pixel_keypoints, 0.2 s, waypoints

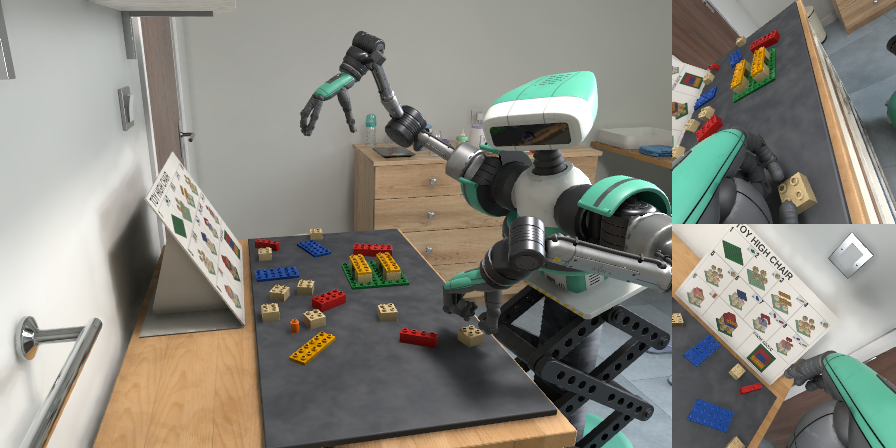R -13 -232 1298, 0 94 33, -94 12 -33, 96, tips 15 -12 123, 21 106 124, 4 106 125, -13 107 122, -28 104 102. L 238 179 923, 0 94 33, 48 29 -83, 12, tips 18 -28 106, 17 -66 108, 6 -44 74, -10 -40 66, -22 -40 59. Base. Camera 513, -1 -95 -32

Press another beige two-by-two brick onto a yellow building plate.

R493282500t500500500 L640558502641660499627646504t500500500i500500500m500500500r500500500l500500500 B500500500
